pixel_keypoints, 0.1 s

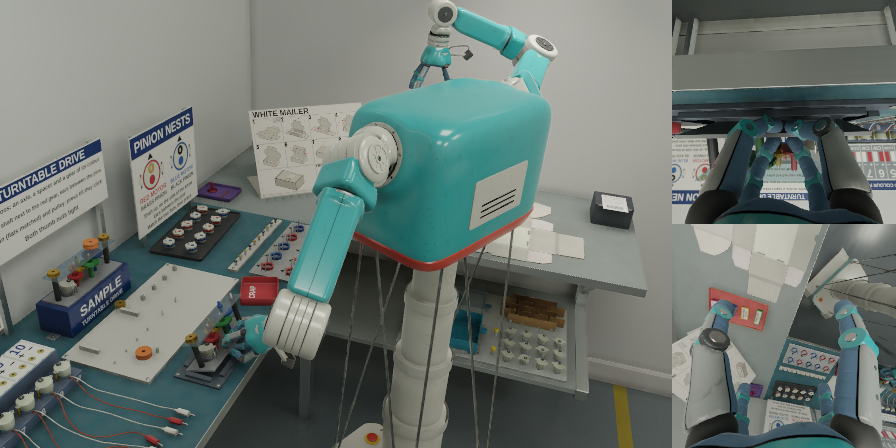R 270 -376 1785, -6 89 46, -71 28 -64, 126, tips 0 -73 123, 72 0 123, 0 72 123, -72 0 123. L -231 271 1408, -77 39 51, 13 87 -48, 12, tips 0 11 121, 11 0 122, 0 -15 123, -14 0 123. Base. Camera 925, 5 -89 -46

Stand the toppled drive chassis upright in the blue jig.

R600236500 L435656500397687502397675498t500495497i500500500m500502499r502500499 B500500500
